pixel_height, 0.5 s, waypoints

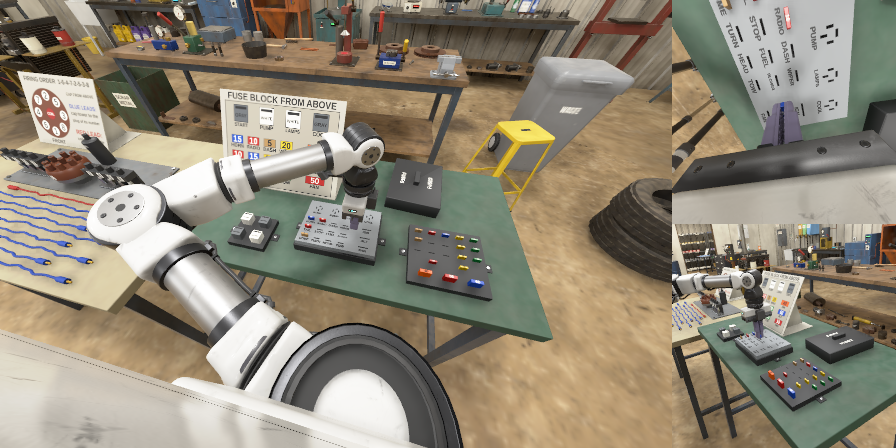R 49 448 375, 0 100 1, 24 -1 97, 4. Base. Camera 542, 0 77 64, 100 0 0

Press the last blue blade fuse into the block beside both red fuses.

R318221074500500501496 B500500500
